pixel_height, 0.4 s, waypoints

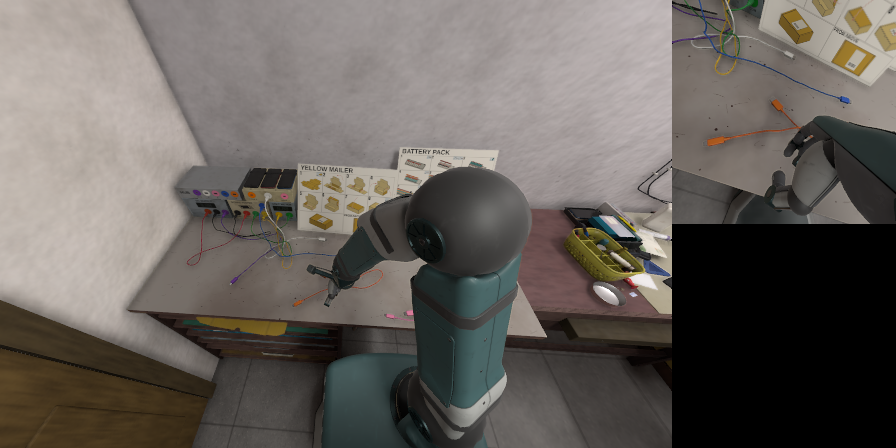R -20 693 309, -32 85 -41, 27 49 83, 14, tips 18 26 106, 17 68 108, 7 43 74. Base. Camera 757, 0 74 68, 100 0 0

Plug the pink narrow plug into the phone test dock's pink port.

R344299071477562494499t500500500i500500500m500500500 B500500500
